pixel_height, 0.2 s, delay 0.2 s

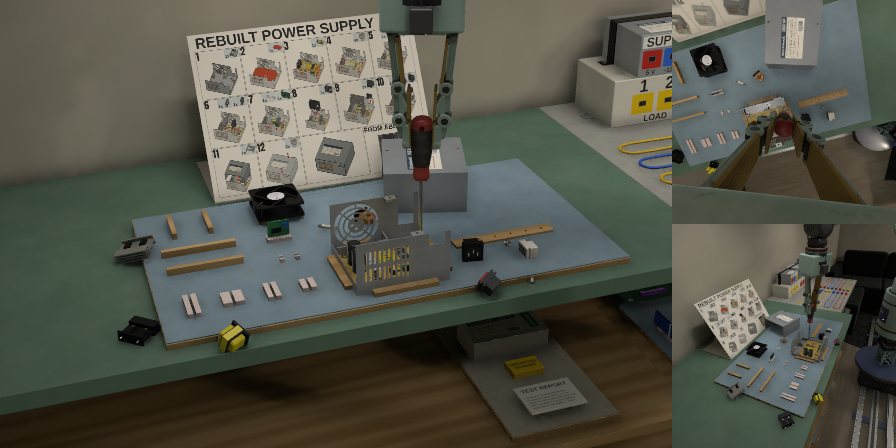R 108 600 1453, 0 100 3, 99 1 -12, 31. Base. Camera 816, -2 46 89, 100 3 0

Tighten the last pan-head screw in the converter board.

R420129216500426500491 B500500500
